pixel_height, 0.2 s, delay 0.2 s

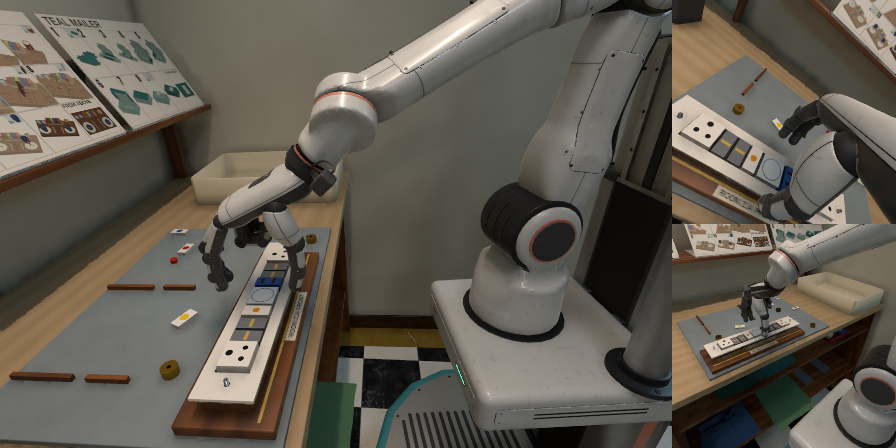R -145 327 475, -7 100 1, -99 -7 9, 95, tips 21 8 177, 34 124 178, 9 125 178, -14 57 94, -30 56 84. Base. Camera 429, -3 45 89, 100 6 0

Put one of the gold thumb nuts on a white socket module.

R257273111500500499501t500500500i500500500m500500500r500500500l500499500
